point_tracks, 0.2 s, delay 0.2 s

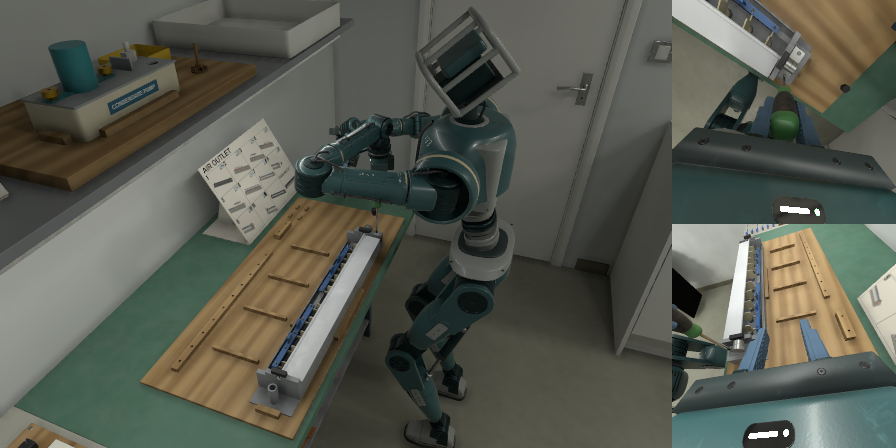R -12 -145 1608, -31 88 -36, -93 -19 32, 44. L 127 -102 1493, 2 82 57, 3 -57 82, 29. Base. Camera 1828, -3 -82 -58
0: (342.4, 148.5, 1.652)
1: (340.6, 180.3, 1.598)
2: (322.4, 177.1, 1.619)
10: (377.7, 154.0, 1.425)
11: (376.4, 185.5, 1.513)
12: (377.0, 193.8, 1.473)
base: (0.000, 0.000, 0.000)

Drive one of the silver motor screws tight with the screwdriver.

0: (342.4, 148.6, 1.653)
1: (340.5, 180.4, 1.598)
2: (322.3, 177.2, 1.619)
10: (376.6, 153.8, 1.427)
11: (373.4, 188.5, 1.500)
12: (378.8, 190.5, 1.489)
